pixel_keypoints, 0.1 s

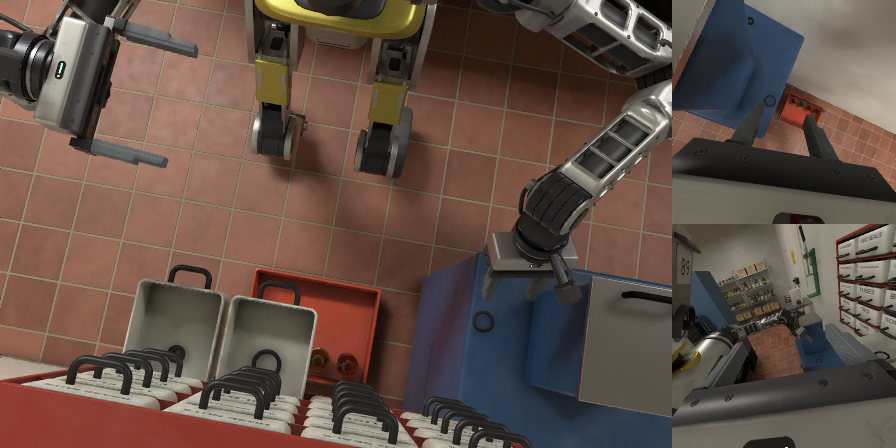R -172 -125 677, 97 25 4, -25 97 -8, 110. L 258 101 969, -7 60 79, -100 0 -9, 56. Camera 1206, 1 -16 -99

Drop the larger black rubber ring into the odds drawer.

R221275500 L681551553641616552687607550
